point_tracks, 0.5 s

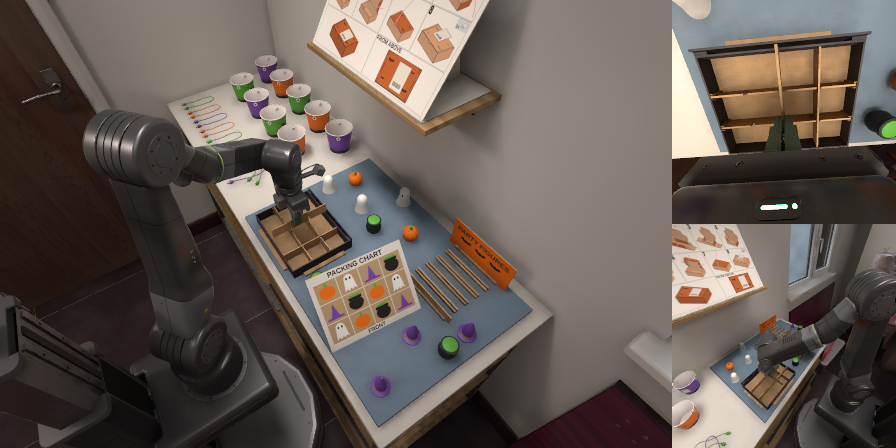R -111 -15 1038, 6 63 78, 54 64 -55, 2. Base. Camera 883, -4 -63 -78
0: (289.0, 187.8, 0.945)
1: (293.7, 215.2, 1.044)
2: (297.4, 220.1, 1.032)
base: (0.000, 0.000, 0.000)

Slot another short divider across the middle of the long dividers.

0: (288.1, 192.9, 0.955)
1: (293.6, 219.3, 1.055)
2: (297.0, 223.8, 1.044)
